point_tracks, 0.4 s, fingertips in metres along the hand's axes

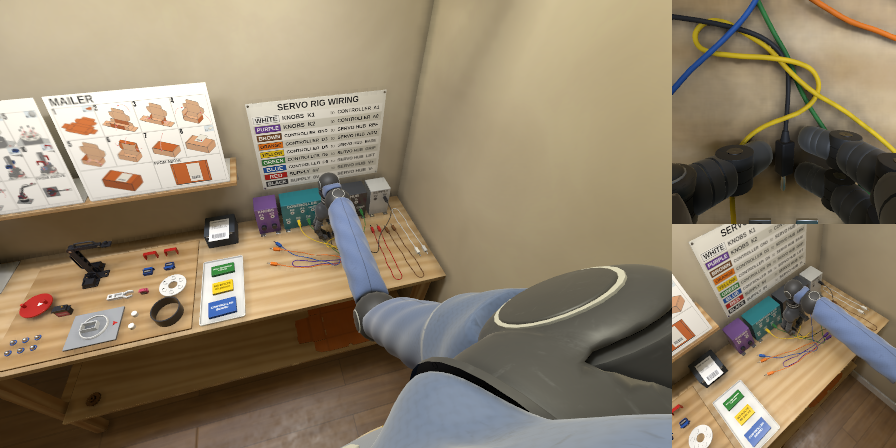R -28 37 1261, -1 70 71, -98 14 -15, 18, tips 0 -21 176, 15 20 178, -15 20 178. Base. Head -34 45. Camera 944, 0 -70 -71
0: (328.1, 211.1, 1.176)
1: (332.8, 231.2, 1.264)
2: (324.0, 232.5, 1.259)
3 thumb: (0.000, -0.021, 0.176)
4 index: (0.015, 0.020, 0.178)
5 middle: (-0.015, 0.020, 0.178)
base: (0.000, 0.000, 0.000)
head: (-0.586, 0.784)

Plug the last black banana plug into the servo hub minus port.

0: (329.9, 211.5, 1.178)
1: (334.5, 231.5, 1.267)
2: (325.6, 232.8, 1.261)
3 thumb: (0.000, -0.021, 0.177)
5 middle: (-0.015, 0.019, 0.178)
head: (-0.584, 0.784)
